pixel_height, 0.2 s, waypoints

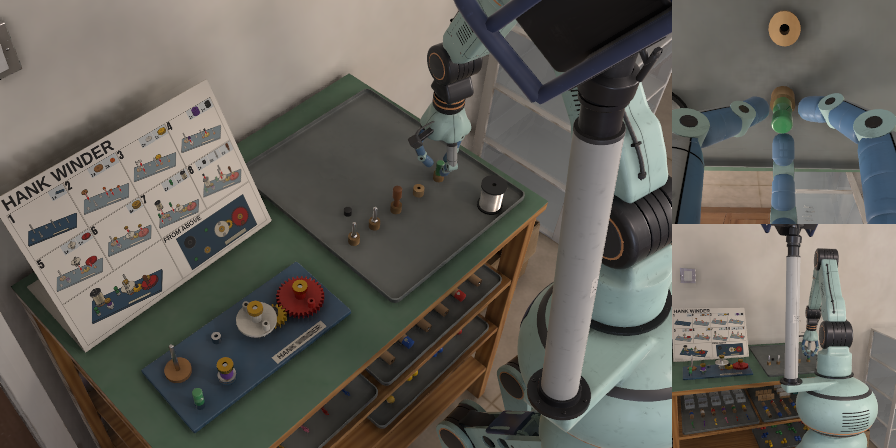R 210 1113 1111, 0 100 -1, -26 1 97, 26, tips 0 -21 146, 18 10 147, -18 10 146. Base. Camera 1162, 0 76 65, 100 0 0

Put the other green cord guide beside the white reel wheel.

R439161049500500500492t500503500i497498500m503498500 B499500500
